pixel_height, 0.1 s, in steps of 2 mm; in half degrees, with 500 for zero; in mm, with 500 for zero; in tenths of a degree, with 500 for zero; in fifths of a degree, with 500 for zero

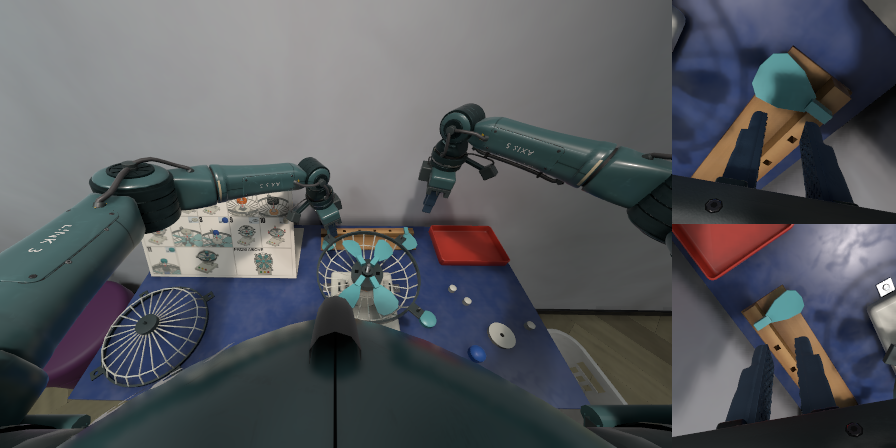R 238 398 426, -1 100 0, -33 0 -95, 19. L -15 504 434, 18 98 7, -41 1 91, 28. Base. Head 0 48. Camera 1388, 0 74 67, 100 0 0

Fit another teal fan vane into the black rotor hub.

R427204495 L330228441499550505500 B500500500
